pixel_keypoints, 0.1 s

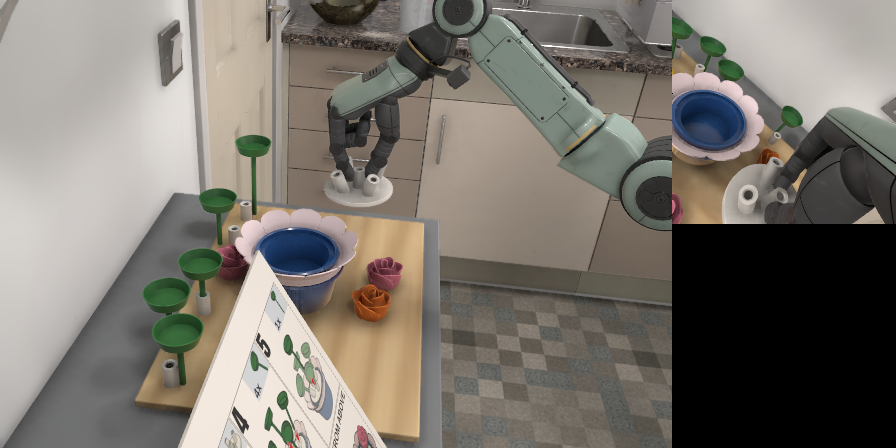R 32 -83 1002, -5 85 53, -100 -4 -3, 3, tips 19 38 148, 22 69 150, 8 52 81, -14 49 72. Camera 603, 5 -85 -52

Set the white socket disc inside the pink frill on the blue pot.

R510298458512419459499418460t501509498i501491497m500500497r500501498
